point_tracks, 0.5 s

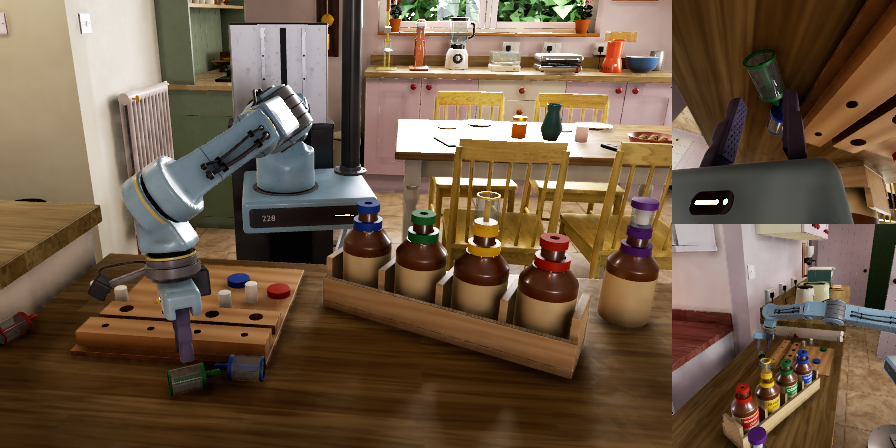R -204 154 751, 7 98 18, -37 -14 92, 38. Base. Camera 464, 1 -94 -35
0: (170.0, 251.2, 0.730)
1: (184.0, 346.8, 0.725)
2: (178.6, 332.6, 0.778)
base: (0.000, 0.000, 0.000)

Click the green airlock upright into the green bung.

0: (170.6, 256.7, 0.732)
1: (184.4, 352.2, 0.726)
2: (178.8, 337.7, 0.779)
